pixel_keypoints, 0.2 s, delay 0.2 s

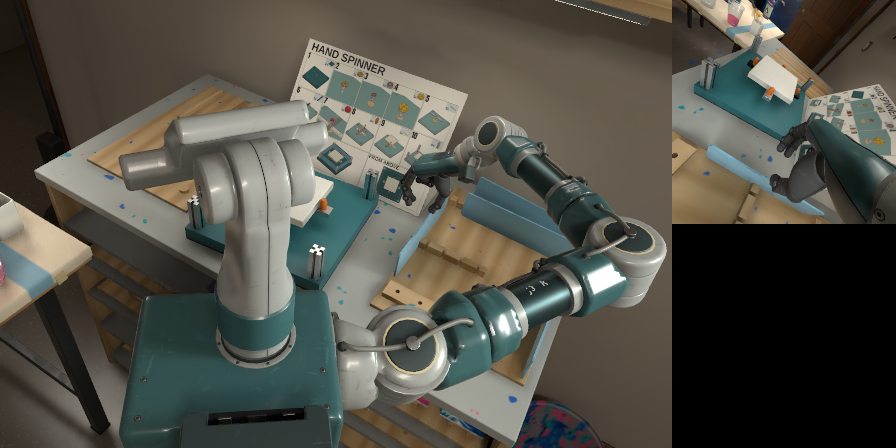R 178 -44 1126, -10 73 68, -85 -42 32, 33, tips 15 23 124, 24 71 125, 7 70 125, -10 41 66, -22 39 60. Base. Camera 1708, 9 -72 -68

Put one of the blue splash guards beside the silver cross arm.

R605413535603486534583472532t500501500r500500500l500500500 B500500500
